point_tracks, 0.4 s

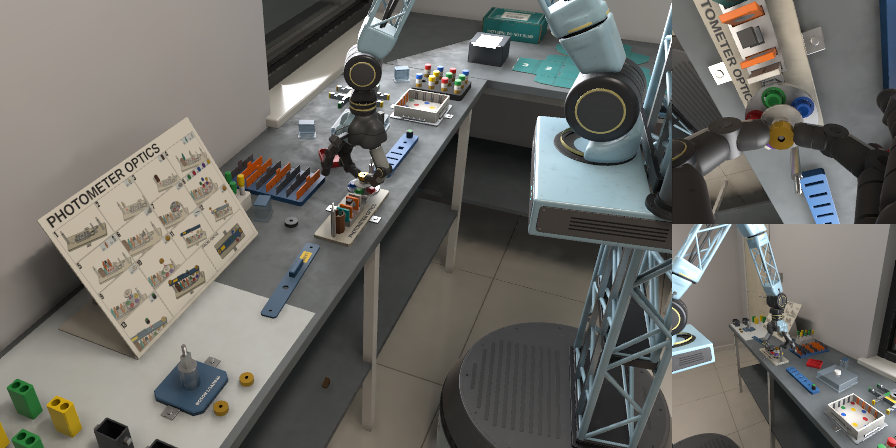R 62 -108 1578, 1 82 58, -69 -41 60, 18, tips 0 -24 157, 30 94 176, 0 17 160, -30 97 176. Base. Camera 888, -1 -82 -58
0: (361.6, 132.0, 1.509)
1: (366.8, 180.4, 1.567)
2: (355.5, 174.6, 1.589)
3: (0.000, -0.024, 0.157)
4: (0.030, 0.094, 0.176)
5: (0.000, 0.017, 0.160)
6: (-0.030, 0.097, 0.176)
base: (0.000, 0.000, 0.000)

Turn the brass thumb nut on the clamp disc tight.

0: (361.9, 131.7, 1.508)
1: (363.9, 179.4, 1.569)
2: (358.8, 175.1, 1.585)
3: (0.000, -0.004, 0.146)
5: (0.000, -0.013, 0.139)
6: (-0.030, 0.094, 0.177)
